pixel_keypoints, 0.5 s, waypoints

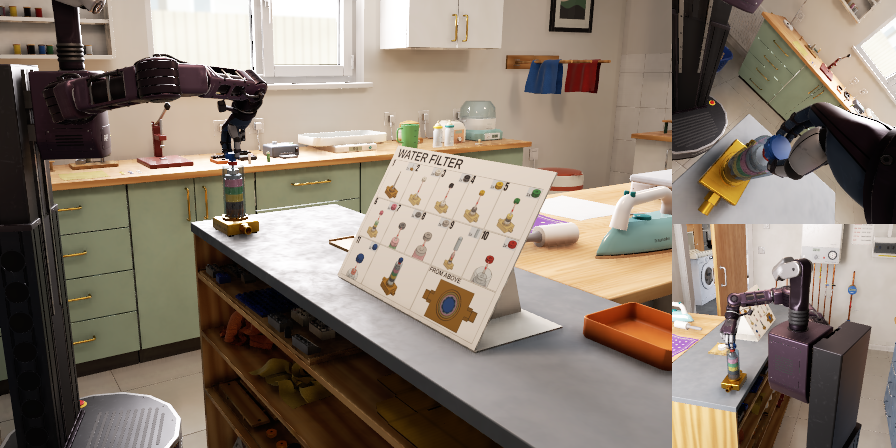R -272 -184 1639, 0 97 24, -56 -20 80, 30, tips 12 17 105, 20 60 105, 5 60 105, -9 35 47, -18 35 43. Base. Camera 419, -1 -97 -24

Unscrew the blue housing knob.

R394325500401397495390393503t500492500i500508500m500509500r500498505l500498505 B500500500
